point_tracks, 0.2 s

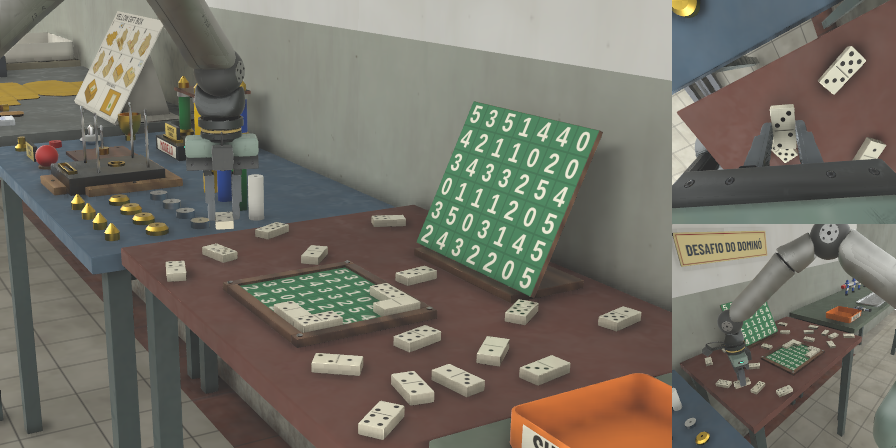R -178 -20 1561, 0 96 28, 99 -4 13, 27. Base. Camera 475, 0 -96 -28
0: (220.4, 136.2, 1.528)
1: (208.1, 211.1, 1.558)
2: (237.7, 209.9, 1.564)
base: (0.000, 0.000, 0.000)

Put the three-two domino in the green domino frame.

0: (229.0, 140.4, 1.475)
1: (224.9, 217.6, 1.507)
2: (237.9, 216.8, 1.511)
